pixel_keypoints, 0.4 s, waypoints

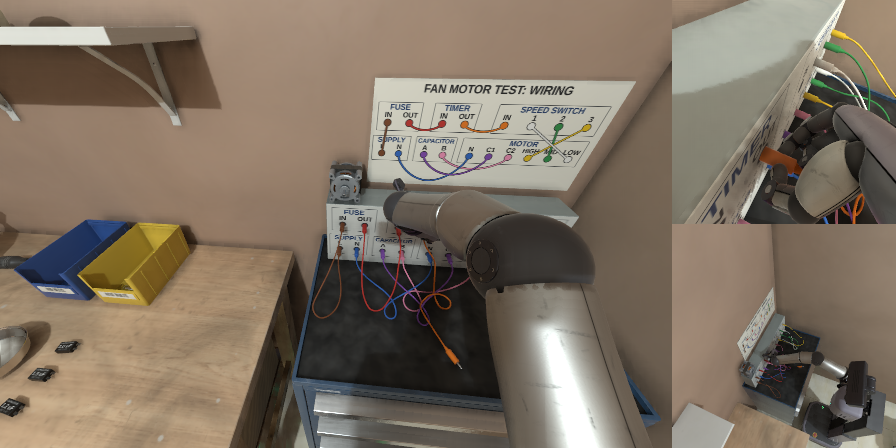R 226 27 679, -1 31 95, 99 15 -4, 1, tips 13 30 89, 15 48 92, 6 38 53, -9 37 46. Base. Head 6 38. Camera 1530, 0 -79 -61

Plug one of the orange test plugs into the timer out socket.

R601493489580515491586515491t502498500i500502499m499499507r500498505 B500500500 E500500
